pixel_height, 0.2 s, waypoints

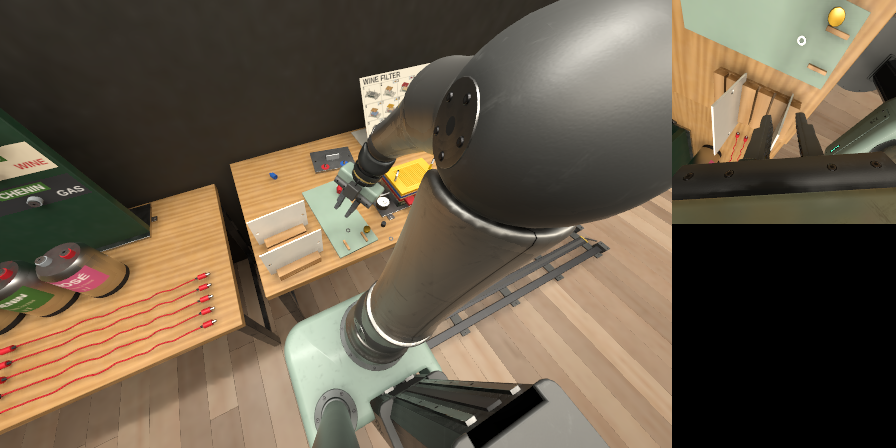R 21 492 381, -37 93 -5, 76 27 -59, 26. Base. Camera 676, 0 83 56, 100 0 0

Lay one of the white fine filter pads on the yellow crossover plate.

R328213193478523502500 B500500500
